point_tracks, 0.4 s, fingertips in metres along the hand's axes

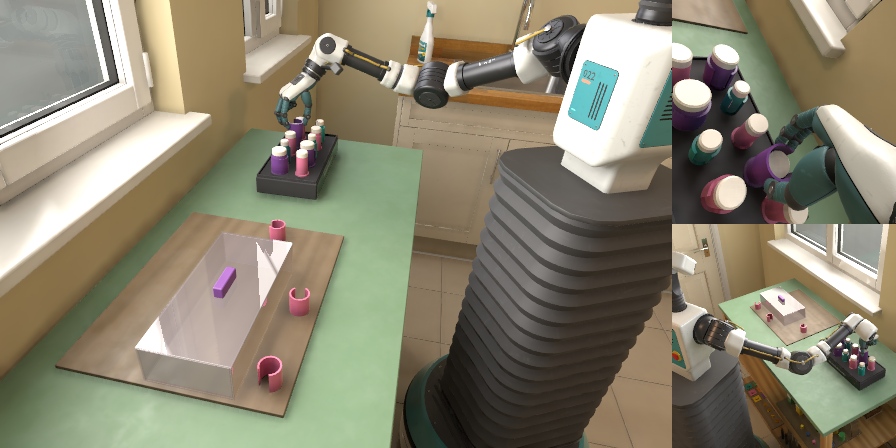R -119 -297 1331, -4 84 55, -89 22 -40, 39, tips 16 18 124, 24 72 125, 6 73 125, -10 43 56, -22 42 51. Base. Camera 616, 5 -83 -55
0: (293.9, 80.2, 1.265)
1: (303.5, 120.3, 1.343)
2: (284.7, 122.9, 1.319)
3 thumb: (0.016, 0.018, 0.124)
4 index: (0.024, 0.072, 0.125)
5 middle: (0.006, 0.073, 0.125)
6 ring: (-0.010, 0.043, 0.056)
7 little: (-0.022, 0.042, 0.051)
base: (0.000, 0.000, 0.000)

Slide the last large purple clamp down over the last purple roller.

0: (294.0, 91.0, 1.281)
1: (301.2, 130.2, 1.356)
2: (287.2, 132.3, 1.338)
3 thumb: (0.016, 0.030, 0.122)
4 index: (0.023, 0.066, 0.124)
5 middle: (0.006, 0.067, 0.123)
6 ring: (-0.010, 0.043, 0.055)
